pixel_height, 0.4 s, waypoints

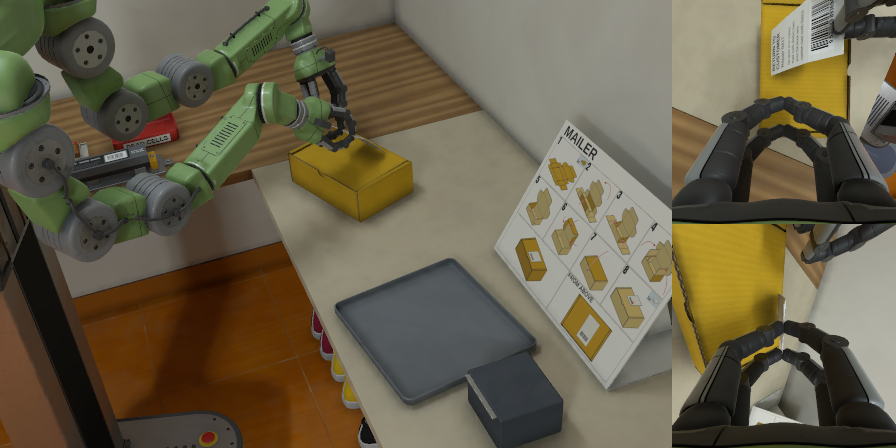R -78 965 1656, 58 62 53, 40 -78 47, 0, tips 18 -6 146, 18 6 146, -18 3 144, -18 -9 146. L -106 985 1781, 30 88 -36, -77 0 -64, 0, tips 19 5 145, 18 -5 146, -18 -5 145, -18 5 145. Base. Camera 1134, -6 59 81, 99 10 0

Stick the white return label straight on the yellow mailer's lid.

R341142146t500509495i500487494m500493496r500506497 L332111149500500500501t500503500i500502499m500501499r500499499 B500500500
